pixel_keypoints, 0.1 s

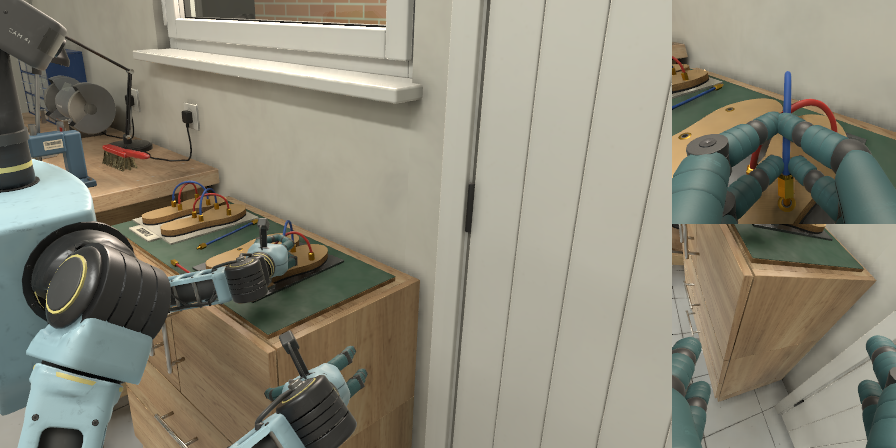R -29 234 840, -3 12 99, 89 -45 8, 112, tips 19 -66 131, 19 66 131, -19 66 131, -19 -66 131. L -121 50 1253, 19 -24 95, 98 5 -18, 0, tips 18 1 131, 19 -8 133, -19 -7 132, -19 11 132. Base. Camera 599, -1 -93 -37

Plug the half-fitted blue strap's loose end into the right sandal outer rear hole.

R480760500r500500500 L426562493449538493438537494t500464469i500549447m500549447r500450450 B500500500
